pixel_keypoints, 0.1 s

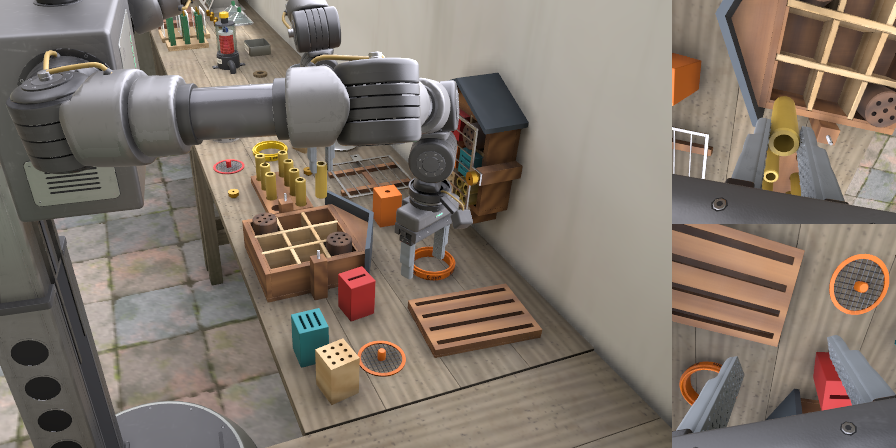R 153 65 1080, 0 84 54, -73 37 -57, 74. L -32 -124 1306, -1 84 54, -94 18 -29, 24. Base. Camera 1585, 0 -84 -54

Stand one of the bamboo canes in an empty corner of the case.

R591466500 L486350510481429512490426507 B500500500
